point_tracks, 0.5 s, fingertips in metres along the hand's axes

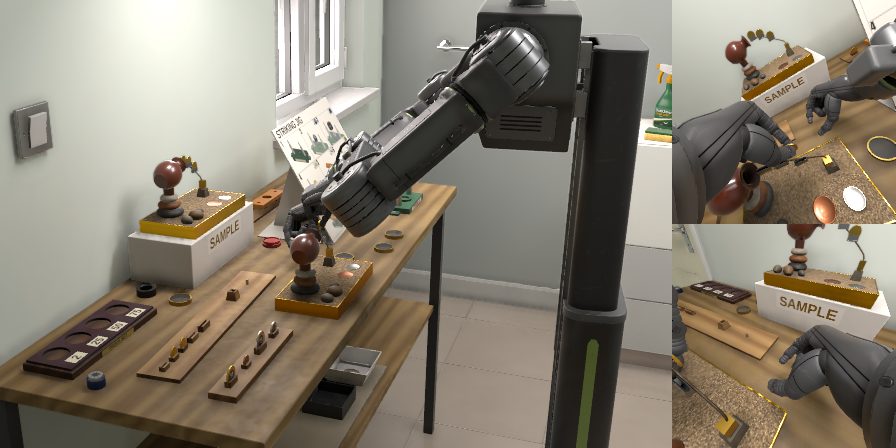R -79 43 1844, -9 95 -29, -99 -5 14, 14, tips 13 20 104, 13 58 105, 5 36 62, -8 34 55, -18 33 50. L -34 -5 1752, 0 84 54, 97 13 -21, 0, tips 13 -33 104, 14 -43 105, 6 -38 52, -9 -36 47, -18 -36 43. Base. Camera 721, 0 -94 -34
0: (304.1, 190.8, 1.879)
1: (306.2, 243.3, 1.841)
2: (290.6, 242.4, 1.846)
3 thumb: (0.013, 0.020, 0.104)
4 index: (0.013, 0.058, 0.105)
5 middle: (0.005, 0.036, 0.062)
6 ring: (-0.008, 0.034, 0.055)
7 little: (-0.018, 0.033, 0.050)
10: (317.8, 169.9, 1.687)
11: (323.2, 221.4, 1.750)
12: (313.8, 220.1, 1.754)
13 thumb: (0.013, -0.033, 0.104)
14 index: (0.014, -0.043, 0.105)
15 middle: (0.006, -0.038, 0.052)
16 ring: (-0.009, -0.036, 0.047)
17 little: (-0.018, -0.036, 0.043)
base: (0.000, 0.000, 0.000)

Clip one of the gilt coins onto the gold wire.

0: (303.9, 190.8, 1.879)
1: (306.0, 243.3, 1.841)
2: (290.5, 242.4, 1.846)
7 little: (-0.018, 0.033, 0.049)
10: (321.1, 175.0, 1.690)
11: (326.4, 226.2, 1.754)
12: (317.0, 224.8, 1.758)
13 thumb: (0.015, -0.042, 0.101)
14 index: (0.015, -0.035, 0.102)
16 ring: (-0.009, -0.036, 0.046)
